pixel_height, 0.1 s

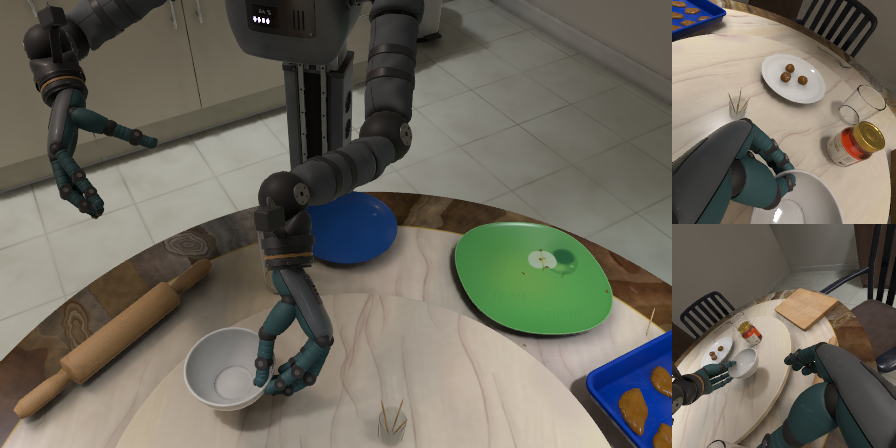R -286 506 607, 82 48 -31, -43 18 -88, 96, tips 15 -12 123, 21 106 124, 4 106 125, -13 107 122, -28 104 102. L -78 621 359, -53 60 -60, -85 -30 44, 0, tips 14 -39 123, 18 -52 124, 4 -57 125, -13 -51 122, -28 -52 110. Camera 745, 0 71 71, 100 0 0

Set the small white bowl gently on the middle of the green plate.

R122170240500500500500 L304361128501496500499t504476489i501514494m500509496r500500500l500500500
